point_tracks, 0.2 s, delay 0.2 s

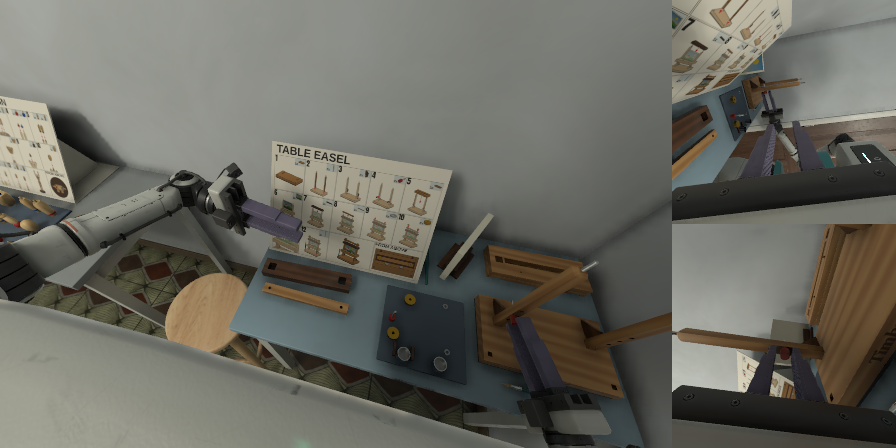R 368 206 510, 1 -78 63, 0 63 78, 26. L -82 12 504, 93 34 -17, 6 -59 -81, 30. Base. Head 14 53. Camera 1353, 0 -61 -80
0: (549.9, 398.1, 0.435)
1: (525.2, 321.9, 0.493)
2: (512.3, 329.1, 0.528)
10: (241.7, 209.4, 0.525)
11: (293.0, 221.8, 0.484)
12: (294.7, 236.1, 0.525)
base: (0.000, 0.000, 0.000)
head: (0.248, 0.919)

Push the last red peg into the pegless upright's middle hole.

0: (554.4, 409.0, 0.426)
1: (528.7, 330.0, 0.483)
2: (515.3, 336.8, 0.519)
10: (253.1, 204.0, 0.518)
11: (300.8, 229.2, 0.474)
12: (303.1, 237.9, 0.520)
